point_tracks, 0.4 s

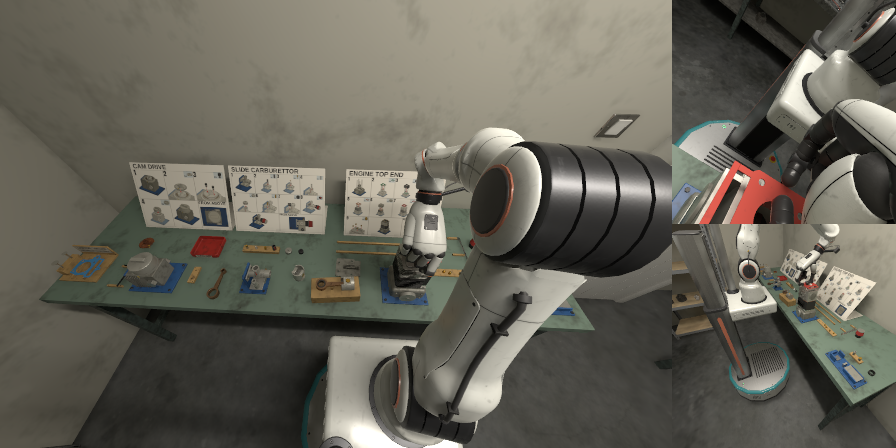R 254 111 687, -3 62 78, -9 78 -62, 1, tips 25 52 154, 25 86 156, 9 63 92, -14 60 82, -31 58 74. Base. Head 3 49. Camera 1634, 0 -65 -76
0: (432.0, 236.7, 0.593)
1: (417.3, 256.2, 0.694)
2: (418.3, 262.4, 0.680)
3: (0.025, 0.052, 0.154)
4: (0.025, 0.086, 0.156)
5: (0.009, 0.063, 0.092)
6: (-0.014, 0.060, 0.082)
7: (-0.031, 0.058, 0.074)
base: (0.000, 0.000, 0.000)
head: (0.053, 0.862)

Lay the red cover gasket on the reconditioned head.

0: (432.1, 237.5, 0.594)
1: (417.0, 256.8, 0.695)
2: (418.0, 262.6, 0.682)
3: (0.025, 0.053, 0.153)
4: (0.026, 0.084, 0.155)
6: (-0.015, 0.060, 0.082)
7: (-0.030, 0.058, 0.075)
